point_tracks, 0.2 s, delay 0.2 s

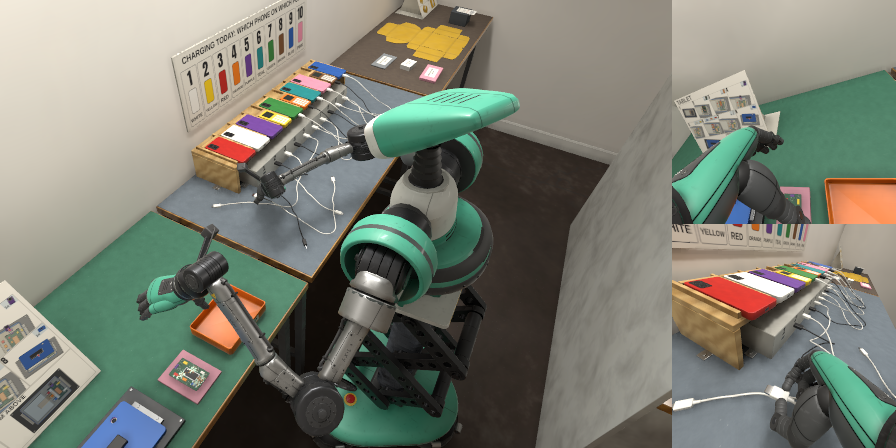R -254 -87 1418, -47 52 71, 29 -67 68, 4, tips 19 32 107, 18 58 110, 6 45 63, -10 42 56, -22 42 52. L -348 175 933, -5 56 83, 100 6 2, 96, tips 15 12 123, 21 -106 124, 4 -106 125, -13 -107 122, -28 -104 102. Base. Camera 1014, 6 -70 -72
0: (272.0, 175.2, 1.333)
1: (257.3, 199.2, 1.409)
2: (260.3, 194.6, 1.426)
3: (0.019, 0.032, 0.107)
4: (0.018, 0.058, 0.110)
5: (0.006, 0.045, 0.063)
6: (-0.010, 0.042, 0.056)
7: (-0.022, 0.042, 0.052)
10: (161.0, 278.1, 0.834)
11: (203.1, 304.3, 0.934)
12: (149.9, 301.1, 0.932)
13: (0.015, 0.012, 0.123)
14: (0.021, -0.106, 0.124)
15: (0.004, -0.106, 0.125)
16: (-0.013, -0.107, 0.122)
17: (-0.028, -0.104, 0.102)
base: (0.000, 0.000, 0.000)

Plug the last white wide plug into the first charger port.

0: (265.4, 184.3, 1.334)
1: (251.1, 210.3, 1.403)
2: (252.1, 206.1, 1.417)
3: (0.020, 0.049, 0.096)
4: (0.022, 0.040, 0.097)
5: (0.006, 0.045, 0.062)
7: (-0.021, 0.041, 0.052)
10: (161.0, 278.1, 0.834)
11: (203.0, 304.3, 0.934)
12: (149.9, 301.1, 0.932)
